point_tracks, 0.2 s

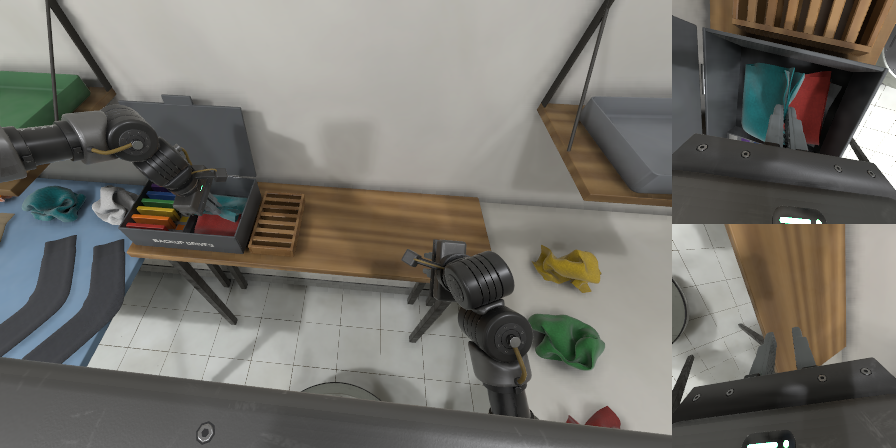R 209 89 650, -3 2 100, 8 -100 2, 24. L -314 -41 763, 15 39 91, -10 92 -38, 4. Base. Head 6 54. Camera 679, 0 -58 -81
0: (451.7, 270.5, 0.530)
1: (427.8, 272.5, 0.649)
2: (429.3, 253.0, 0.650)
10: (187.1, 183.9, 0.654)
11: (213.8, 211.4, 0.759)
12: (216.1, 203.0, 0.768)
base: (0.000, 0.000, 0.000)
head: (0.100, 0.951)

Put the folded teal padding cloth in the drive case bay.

0: (451.9, 270.5, 0.530)
1: (427.9, 272.5, 0.650)
2: (429.4, 253.0, 0.651)
10: (188.6, 188.1, 0.661)
11: (214.0, 216.8, 0.763)
12: (216.5, 208.9, 0.773)
